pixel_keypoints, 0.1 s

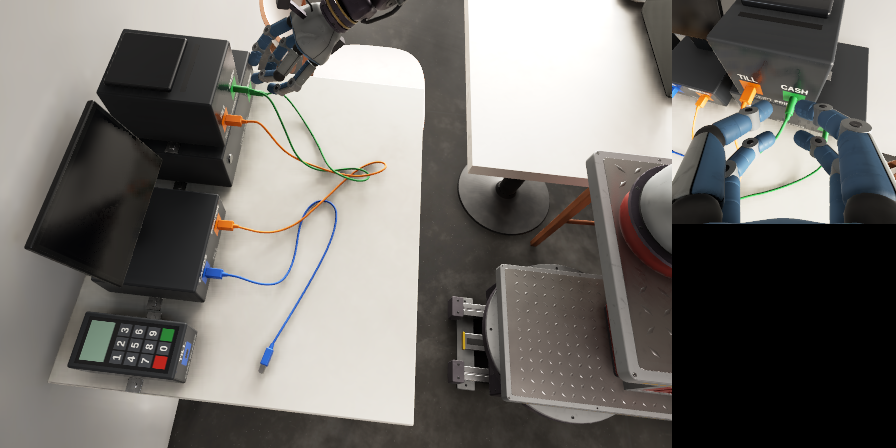R -120 -258 748, -76 39 51, -20 -90 39, 21, tips 19 -19 146, 18 19 147, -18 18 147, -18 -18 146. Camera 759, 4 -41 -91

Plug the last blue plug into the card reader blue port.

R476211433430307438422274441t500500500i500501500m500500500r500500500
